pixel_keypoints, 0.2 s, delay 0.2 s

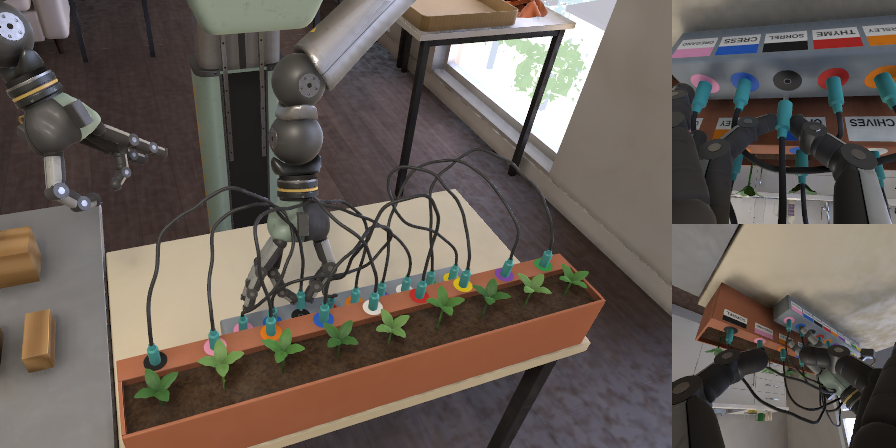R -316 -38 740, 39 81 44, 39 -57 72, 24, tips 0 -22 129, 23 101 131, 0 20 131, -23 102 129. L -53 105 807, 2 98 20, 98 -6 19, 7, tips 0 12 144, 23 -82 144, 0 -12 146, -23 -80 144. Base. Camera 711, 7 -76 -64

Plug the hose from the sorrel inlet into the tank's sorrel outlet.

R221343500263470502283447498t500500500i500502498m500500500r500500500 L463488502472602501459604503t500473485i500500500m500540473r500502501 B500500500
